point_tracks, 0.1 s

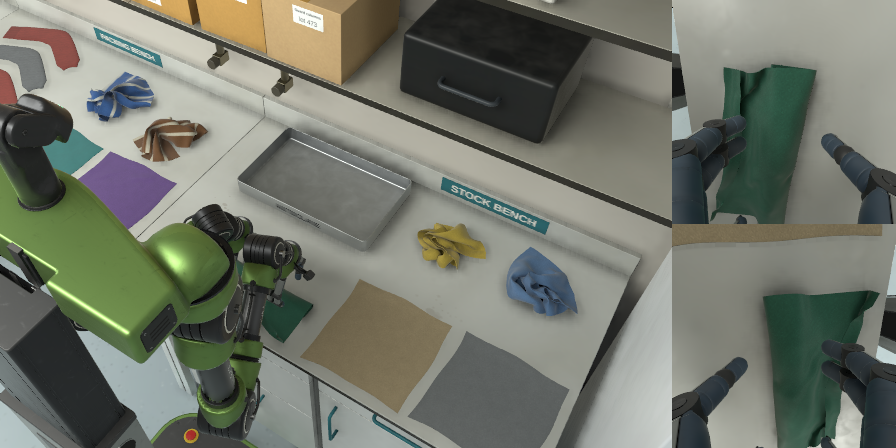R -121 160 1654, -1 65 76, -53 64 -55, 73, tips 0 -46 146, 12 45 146, -12 45 147. L -242 103 1705, 0 65 76, 54 -64 55, 75, tips 0 46 145, 12 -45 146, -12 -45 147. Base. Camera 1437, -1 -64 -77
0: (284.3, 257.5, 1.563)
1: (297.4, 273.9, 1.680)
2: (276.0, 299.7, 1.628)
3: (0.000, -0.046, 0.146)
4: (0.012, 0.045, 0.146)
5: (-0.012, 0.045, 0.147)
10: (236.3, 233.1, 1.614)
11: (252.5, 250.6, 1.731)
12: (230.1, 275.2, 1.679)
13: (0.000, 0.046, 0.145)
14: (0.012, -0.045, 0.146)
15: (-0.012, -0.045, 0.147)
base: (0.000, 0.000, 0.000)

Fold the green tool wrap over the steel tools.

0: (284.2, 258.8, 1.565)
1: (297.5, 274.7, 1.683)
2: (275.6, 301.3, 1.630)
3: (0.000, -0.048, 0.146)
4: (0.012, 0.047, 0.146)
5: (-0.012, 0.047, 0.147)
10: (236.2, 233.8, 1.616)
11: (252.6, 251.0, 1.733)
12: (229.9, 276.0, 1.680)
13: (0.000, 0.047, 0.145)
14: (0.012, -0.046, 0.147)
